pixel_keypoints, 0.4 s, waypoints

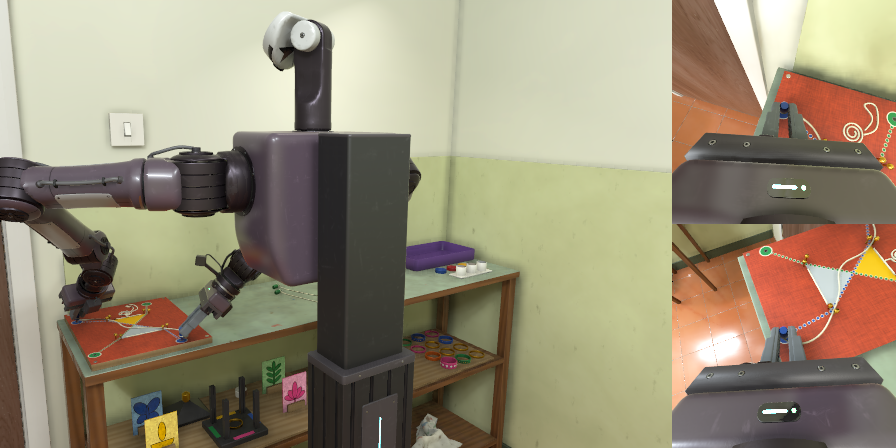R -356 247 1230, -68 72 -9, -32 -19 93, 11. L -653 225 1321, -54 59 60, 67 -13 73, 12. Base. Camera 525, 2 -98 -19

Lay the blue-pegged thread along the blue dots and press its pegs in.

R385608502350666507349662498 L256603502247639498240641505 B500500500
